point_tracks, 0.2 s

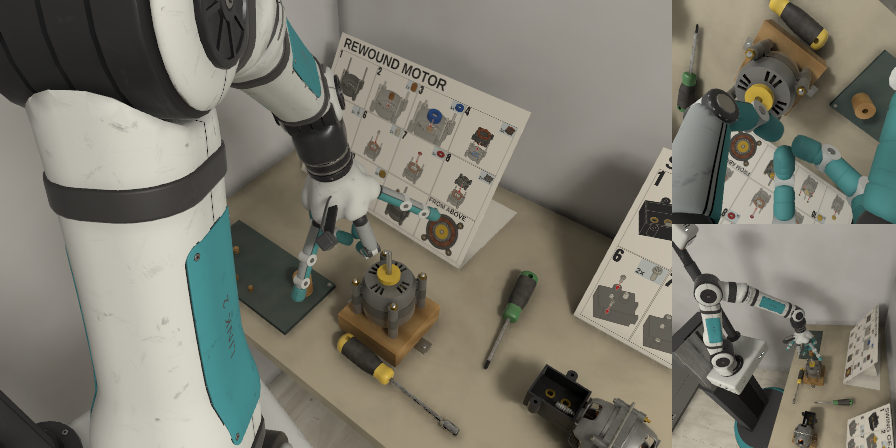R 32 29 817, 25 68 69, -46 -55 70, 12, tips 0 -14 133, 112 -37 129, 9 11 133, -8 11 132, -109 -35 133. Base. Camera 817, -6 -69 -73
0: (335.9, 182.9, 0.734)
1: (362.5, 249.5, 0.805)
2: (351.6, 236.7, 0.828)
3: (0.000, -0.014, 0.133)
4: (0.112, -0.037, 0.129)
5: (0.009, 0.011, 0.133)
6: (-0.008, 0.011, 0.132)
7: (-0.109, -0.035, 0.133)
base: (0.000, 0.000, 0.000)

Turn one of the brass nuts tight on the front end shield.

0: (357.3, 161.7, 0.752)
1: (372.0, 236.1, 0.815)
2: (367.5, 222.4, 0.840)
4: (0.113, -0.037, 0.129)
5: (0.008, 0.011, 0.133)
6: (-0.008, 0.012, 0.133)
7: (-0.112, -0.036, 0.130)
